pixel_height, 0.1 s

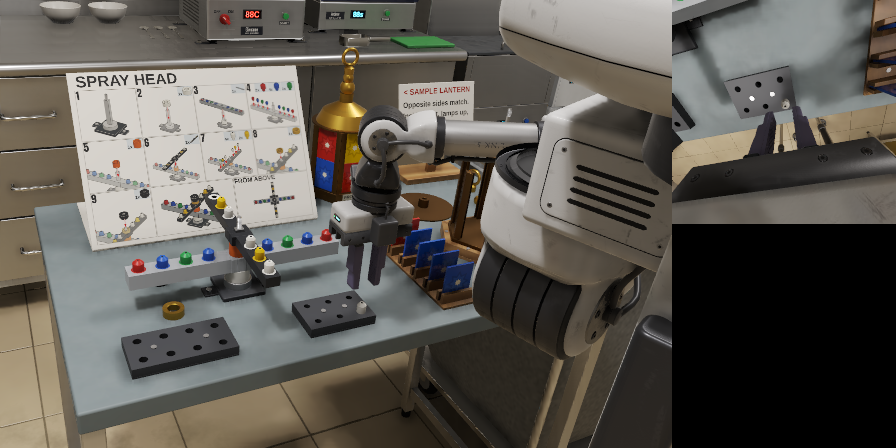R 88 514 826, -1 100 -1, 89 1 45, 25. Base. Camera 590, 4 46 89, 100 -9 0

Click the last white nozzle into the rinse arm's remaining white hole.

R362287058500500500500
